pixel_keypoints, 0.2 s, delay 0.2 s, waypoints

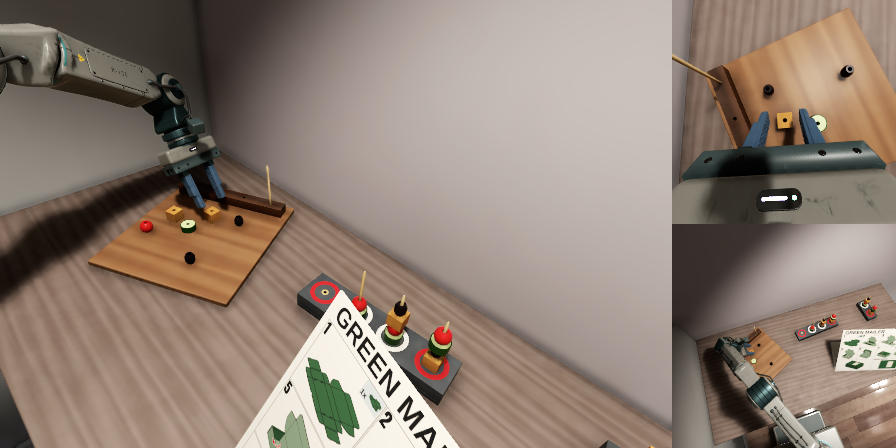R -274 -58 823, 33 89 31, -60 45 -66, 43. Base. Camera 547, 8 -79 -61

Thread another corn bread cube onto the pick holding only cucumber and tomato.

R352402524387469523365486524 B500500500
